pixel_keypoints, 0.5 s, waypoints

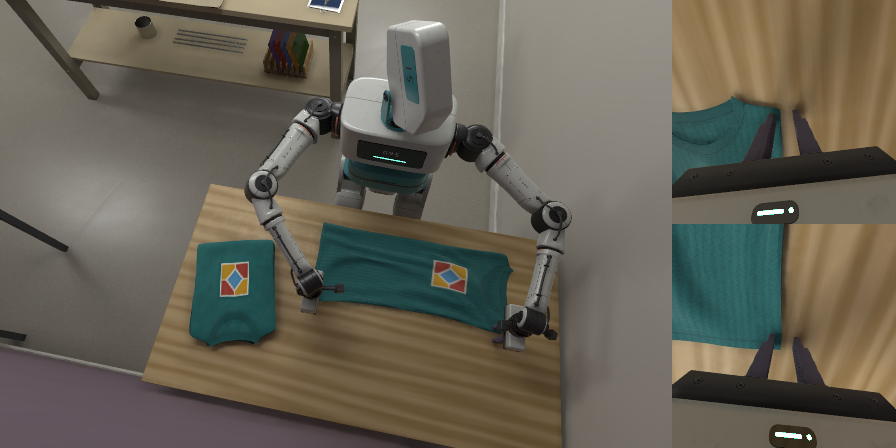R -73 263 1373, 0 39 92, -18 91 -38, 33. L 529 364 1329, 0 39 92, -18 91 -38, 32. Base. Camera 1384, 0 -39 -92

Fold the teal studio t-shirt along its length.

R475606488478605490475631487 L675656490659679489660650492 B500500500
